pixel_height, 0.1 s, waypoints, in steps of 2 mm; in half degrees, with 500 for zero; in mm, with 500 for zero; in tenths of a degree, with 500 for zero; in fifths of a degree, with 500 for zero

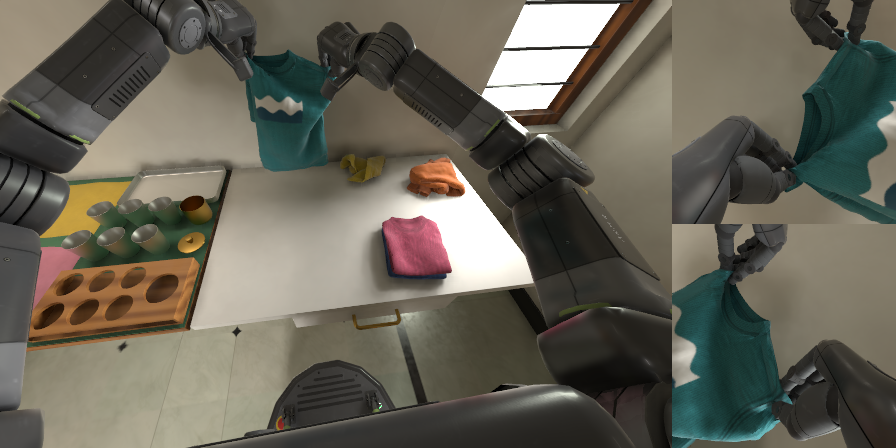R -17 178 634, -15 67 73, -58 -66 49, 0, tips 14 38 123, 22 50 126, 3 48 126, -13 47 122, -28 49 110. L -206 145 611, -25 68 68, -58 46 -67, 0, tips 15 -45 124, 22 -57 127, 4 -49 127, -13 -47 122, -28 -49 109. Base. Head -8 48. Camera 1381, 0 77 64, 100 -1 0

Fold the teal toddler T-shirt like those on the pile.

R330107564499499500500t507537479i496474486m503486492r500500500l500500500 L251098579499501499500t506460474i497531485m502514491r500499500l500500500 B500500500 E498499
